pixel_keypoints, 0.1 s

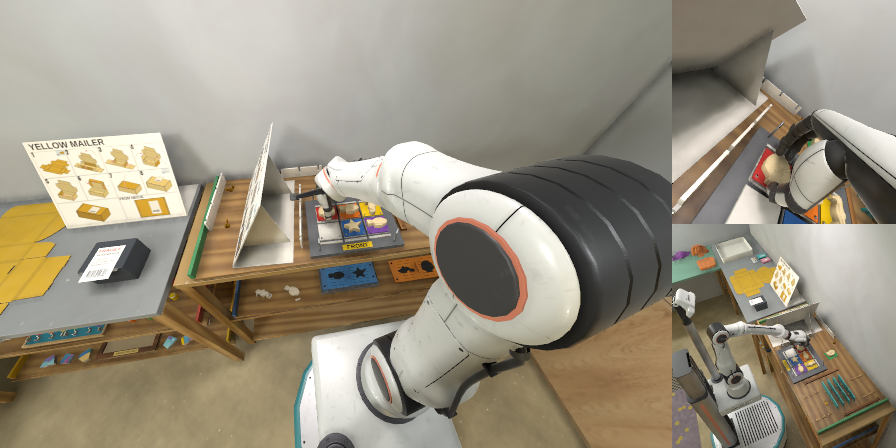R -34 -58 806, 1 58 81, -18 -80 57, 49, tips 22 29 177, 34 98 177, 8 102 179, -14 61 79, -31 59 72. Base. Camera 652, 0 -64 -76

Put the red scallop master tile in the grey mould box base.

R488438503490484508488466497t500519497i499494499m500488496r499500500l501500500 B500500500
